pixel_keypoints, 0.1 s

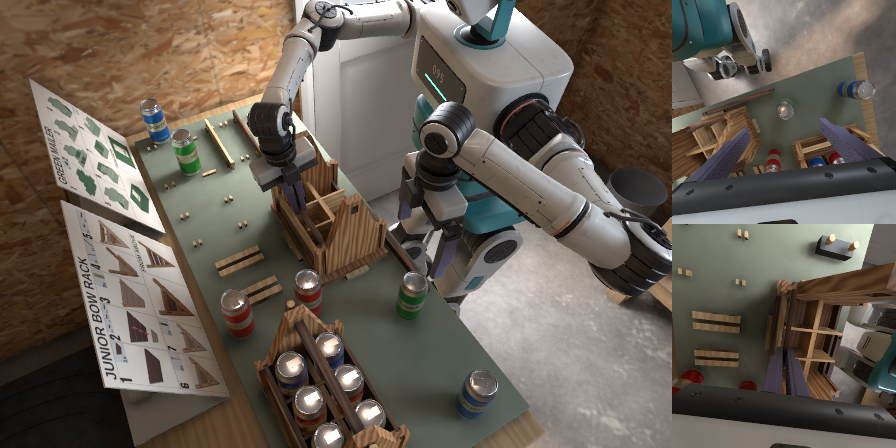R -84 -40 1071, 14 58 80, 86 -47 19, 7. L 153 31 860, 0 62 78, 32 74 -59, 128. Base. Camera 967, 0 -62 -78

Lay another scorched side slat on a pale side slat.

R450420502458476502465470501 L593458500 B500500500
